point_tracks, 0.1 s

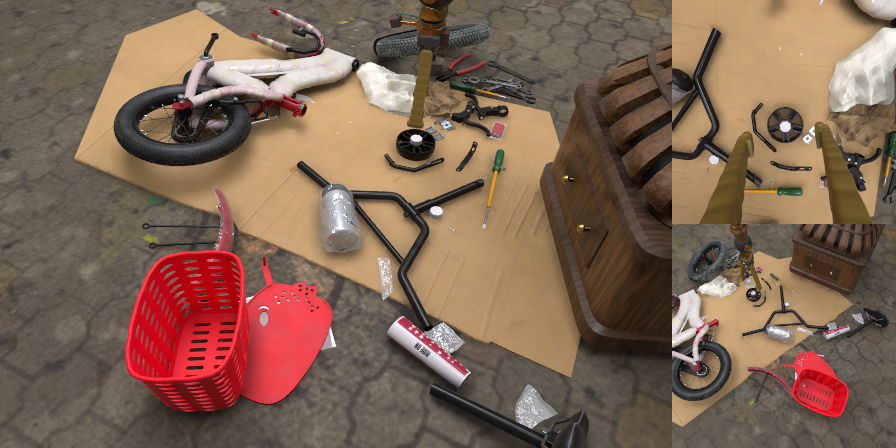R 219 -311 1482, -2 68 73, 22 -71 67, 123. Camera 1033, 1 -67 -74
0: (424.0, 65.0, 1.394)
1: (414.7, 121.3, 1.434)
2: (421.2, 90.2, 1.530)

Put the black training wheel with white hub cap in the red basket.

0: (424.7, 76.6, 1.417)
1: (415.5, 131.7, 1.458)
2: (421.9, 100.4, 1.553)
